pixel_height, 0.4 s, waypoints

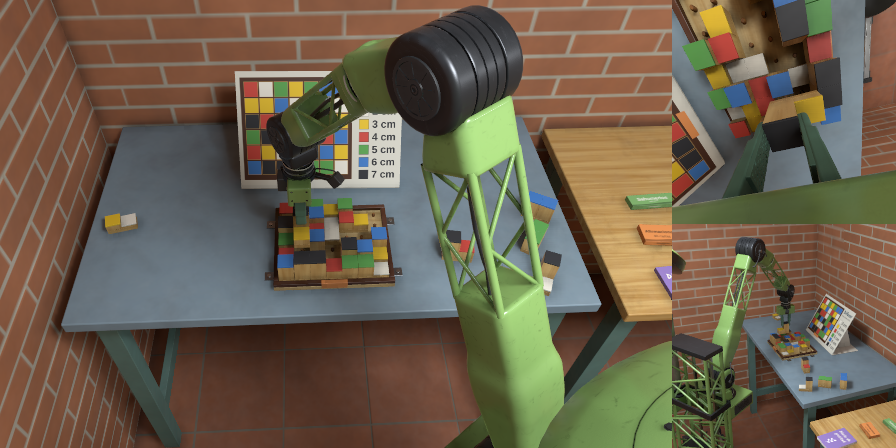R -72 936 854, 0 100 0, 5 0 -100, 35. Base. Camera 1074, 0 75 66, 100 -1 0

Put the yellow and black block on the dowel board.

R300217131500500500465 B500500500
